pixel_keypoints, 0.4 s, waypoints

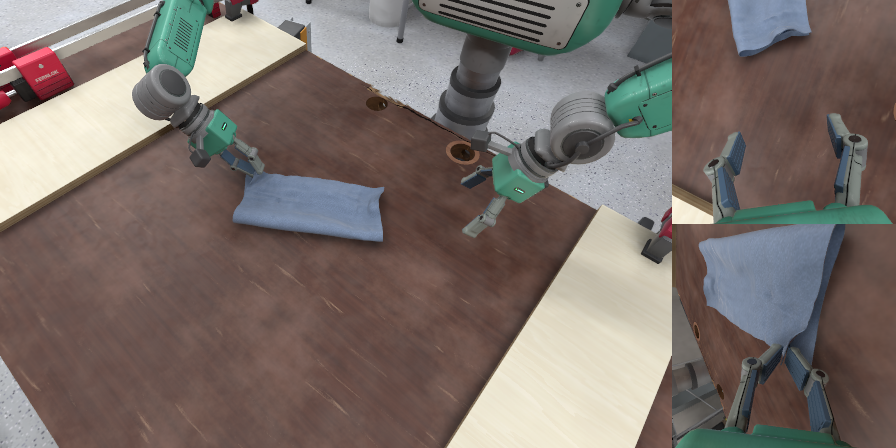R -163 -111 807, 62 52 58, -77 26 59, 7. L 234 -31 702, -43 45 78, 15 -81 56, 93. Base. Camera 1386, 2 -57 -82

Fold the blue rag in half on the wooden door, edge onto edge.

R370361506421417508414421503 L685416500630437500632512500 B500500500
